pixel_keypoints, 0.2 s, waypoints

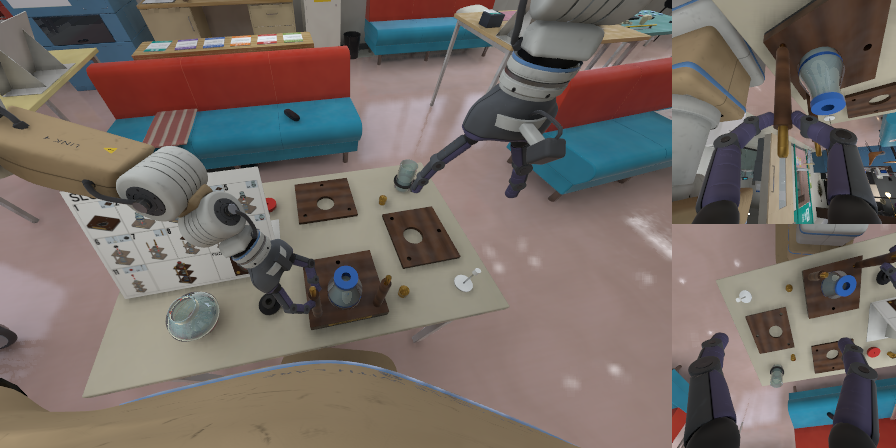R 202 -57 367, 0 59 81, -100 -6 4, 126, tips 0 -74 146, 0 74 147. L -46 140 465, 55 62 56, 28 -77 57, 15, tips 0 15 145, 0 -17 145. Base. Head 4 54. Camera 634, 0 -58 -81

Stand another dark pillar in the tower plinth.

R673334500 L434557507478597497474611515t500480490i500530485 B500500500 E500500
